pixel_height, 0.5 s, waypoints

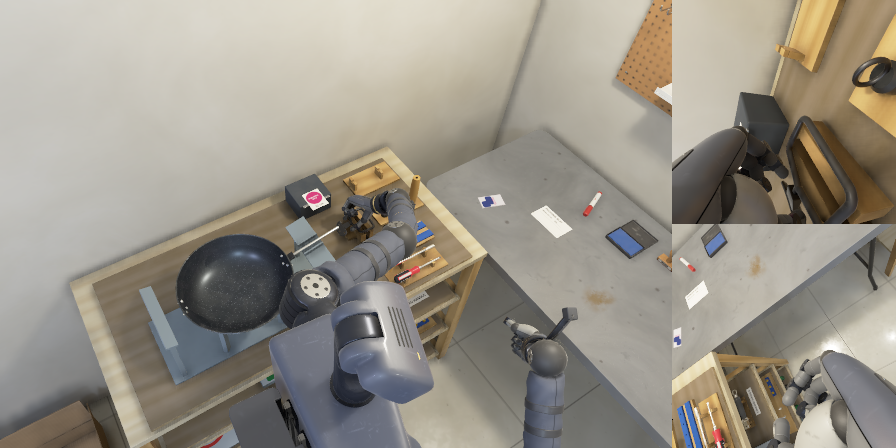R 439 1177 637, -43 46 78, 72 69 -1, 5, tips 18 32 106, 18 62 108, 6 43 74, -10 40 66, -21 39 60. L 72 1415 1129, -51 82 -26, 45 0 -89, 21, tips 15 -22 124, 15 -72 125, 6 -43 74, -10 -40 66, -21 -39 60. Base. Camera 1478, 1 78 62, 100 -2 0

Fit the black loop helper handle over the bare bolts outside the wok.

R510322301t500499500i501500500m500500500l500500500 L347223057500500500501t500500500i500500500m500500500r500500500l500500500
